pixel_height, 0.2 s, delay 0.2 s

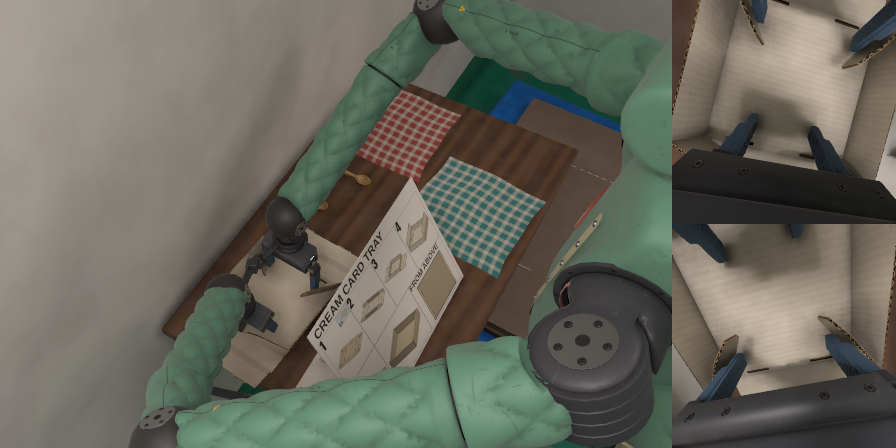R -106 1506 966, 0 100 0, -83 0 56, 110. L -178 1517 859, 18 94 30, 85 0 -53, 70. Base. Camera 1534, 0 81 59, 100 1 0

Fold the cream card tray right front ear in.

R301260030500500500501 L257319011500500502499 B500500500
